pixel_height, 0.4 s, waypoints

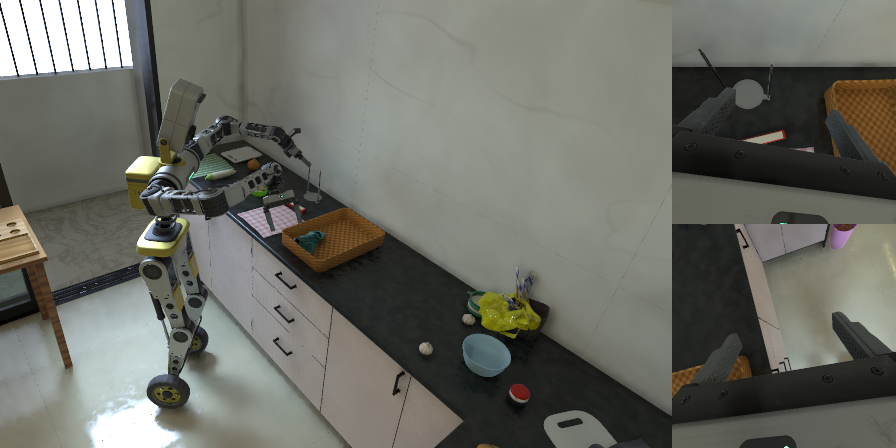R -99 957 1516, 34 82 -46, -80 0 -59, 110. L -69 995 2206, 64 71 31, 43 0 -90, 110. Base. Camera 1283, 5 53 85, 100 -9 0

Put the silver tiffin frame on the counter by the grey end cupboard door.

L308161266500500500460 B499500500
